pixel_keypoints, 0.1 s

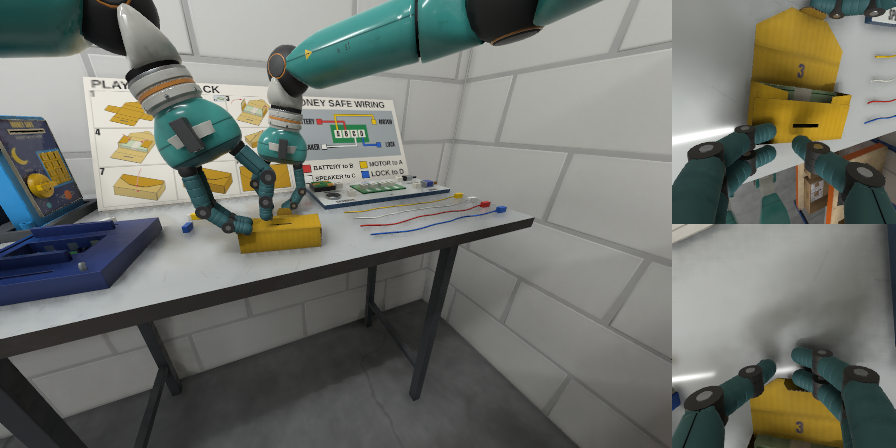R -120 -41 465, -19 90 40, 96 9 25, 14, tips 0 -16 146, 12 15 147, -12 15 146. L -115 -11 313, 38 79 47, 88 -47 7, 14, tips 0 16 145, 12 -15 147, -12 -15 147. Base. Camera 172, 0 -91 -41

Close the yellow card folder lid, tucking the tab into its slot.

R447381497435469498449471495t500500500i500501500m500500500 L361376521432486516402509512t500500500i500474506m500500500 B500500500
